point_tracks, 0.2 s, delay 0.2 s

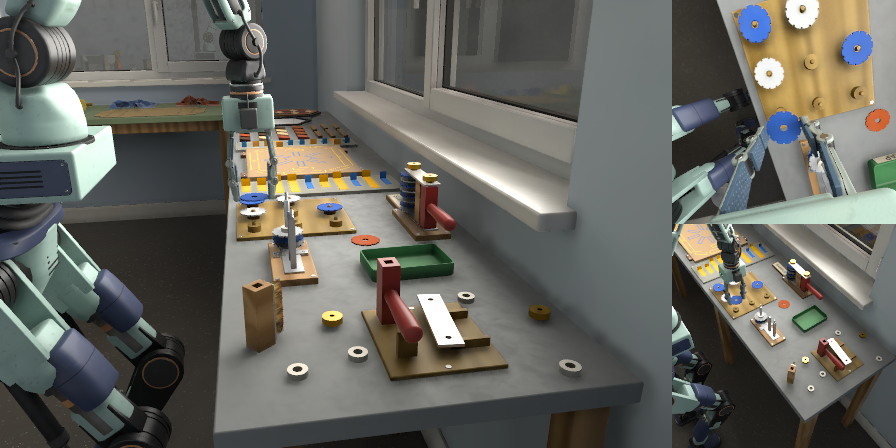R -165 -70 1108, 2 94 33, 99 -7 15, 56. Base. Camera 384, -1 -95 -33
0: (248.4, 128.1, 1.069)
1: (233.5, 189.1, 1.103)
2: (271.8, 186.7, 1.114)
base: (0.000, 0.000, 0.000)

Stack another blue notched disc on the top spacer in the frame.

0: (265.5, 102.1, 0.995)
1: (250.2, 168.2, 1.029)
2: (288.0, 166.2, 1.040)
